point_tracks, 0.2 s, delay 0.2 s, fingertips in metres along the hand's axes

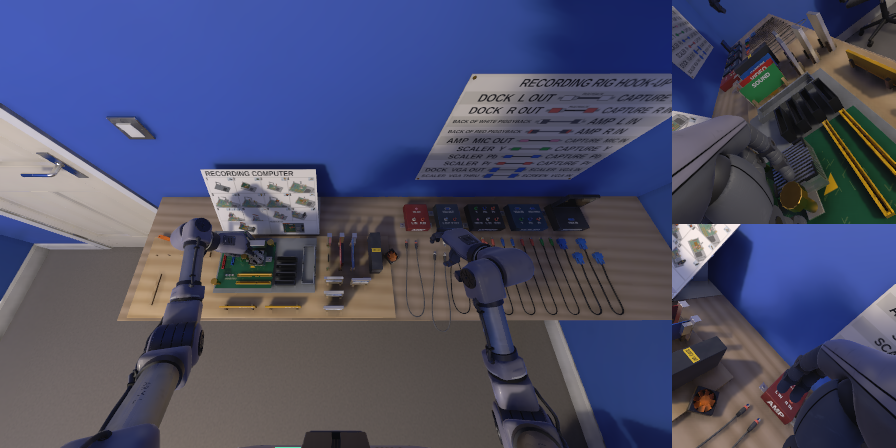R 331 86 707, 0 41 91, -26 -88 40, 62, tips 15 8 124, 24 85 125, 5 85 125, -11 40 66, -27 38 59. L -355 118 870, -1 38 92, -99 9 -5, 20, tips 15 -22 124, 23 -70 126, 5 -44 72, -11 -41 63, -27 -38 57. Base. Head 0 66. Camera 926, 0 -41 -91
0: (459.1, 236.7, 0.598)
1: (445.8, 262.6, 0.691)
2: (434.2, 238.4, 0.723)
3 thumb: (0.015, 0.008, 0.124)
4 index: (0.024, 0.085, 0.125)
5 middle: (0.005, 0.085, 0.125)
6 ring: (-0.011, 0.040, 0.066)
7 little: (-0.027, 0.038, 0.059)
10: (230.8, 244.4, 0.759)
11: (238.4, 253.9, 0.869)
12: (248.9, 253.0, 0.871)
13 thumb: (0.015, -0.022, 0.124)
14 index: (0.023, -0.070, 0.126)
15 middle: (0.005, -0.044, 0.072)
16 ring: (-0.011, -0.041, 0.063)
17 little: (-0.027, -0.038, 0.057)
base: (0.000, 0.000, 0.000)
head: (0.002, 1.148)

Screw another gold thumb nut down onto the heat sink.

0: (459.0, 237.1, 0.598)
1: (445.7, 263.0, 0.691)
2: (434.1, 238.9, 0.723)
10: (230.0, 244.4, 0.760)
11: (238.9, 258.5, 0.862)
12: (246.0, 250.3, 0.876)
14 index: (0.023, -0.071, 0.126)
15 middle: (0.005, -0.043, 0.074)
16 ring: (-0.011, -0.040, 0.066)
17 little: (-0.027, -0.038, 0.060)
